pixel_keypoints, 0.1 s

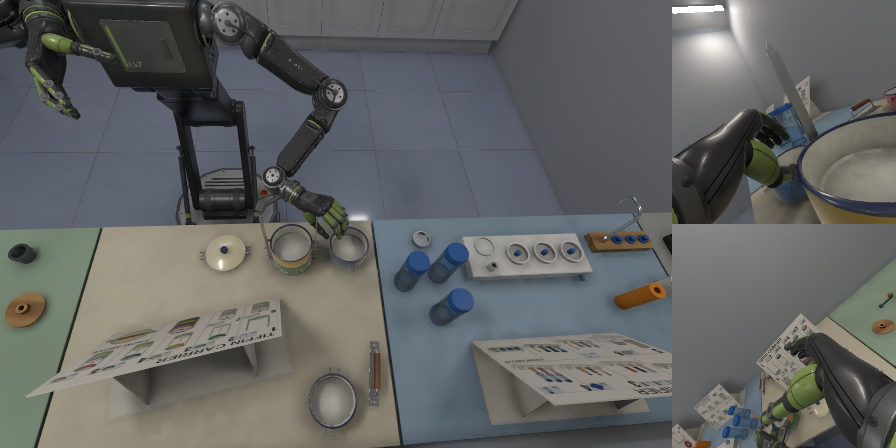R -443 -256 600, 87 48 7, -44 85 -29, 96, tips 15 -12 123, 21 106 124, 4 106 125, -13 107 122, -28 104 102. L -9 29 928, 50 79 37, -68 10 72, 39, tips 15 -20 124, 21 -74 126, 4 -74 125, -12 -75 122, -28 -76 109. Base. Camera 1764, 7 -48 -87

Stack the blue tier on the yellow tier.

R191234500274252500232322500t500500500 L473463502490515499502514506t500498500i500501500m500500500r500502500l500501500 B500500500
